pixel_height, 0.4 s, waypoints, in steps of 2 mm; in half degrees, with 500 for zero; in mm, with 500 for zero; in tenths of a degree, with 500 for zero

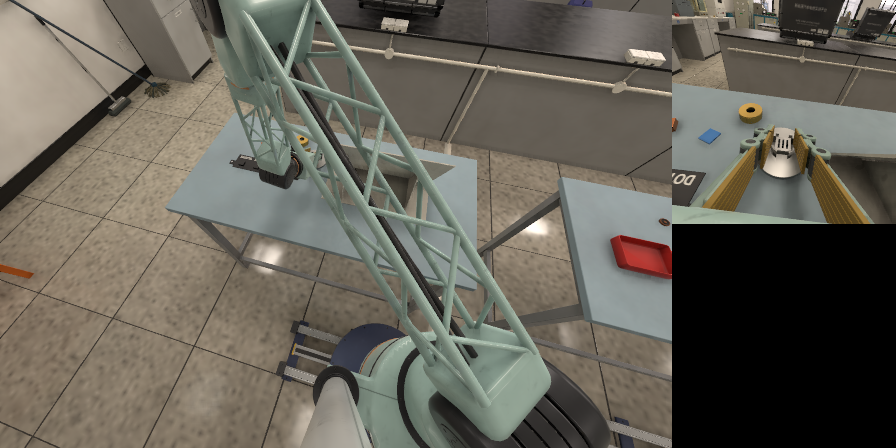R -98 758 755, 23 56 79, 96 0 -28, 39. Base. Camera 1629, 0 88 48, 100 0 0

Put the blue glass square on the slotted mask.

R307145451500499500500 B500500500
